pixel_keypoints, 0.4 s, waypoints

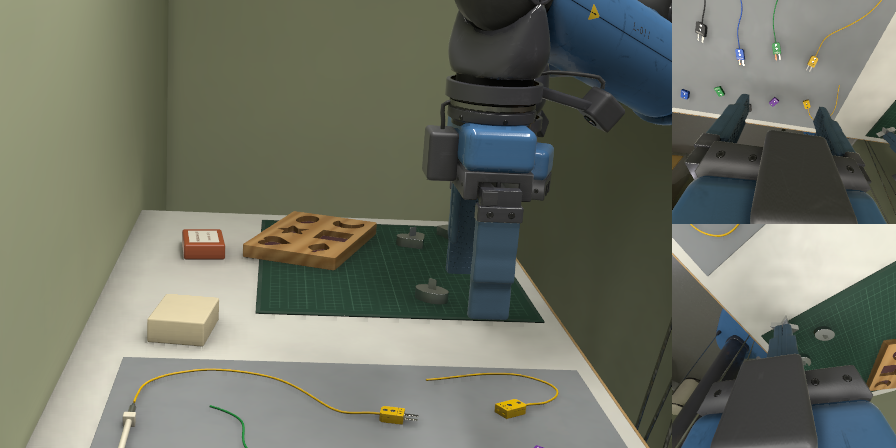R 163 36 1116, -6 96 27, -95 -13 29, 0. L 107 42 818, -5 96 27, -5 -27 96, 94. Camera 398, 5 -96 -27

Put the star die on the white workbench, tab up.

R694436480691609480672605480 L652348500
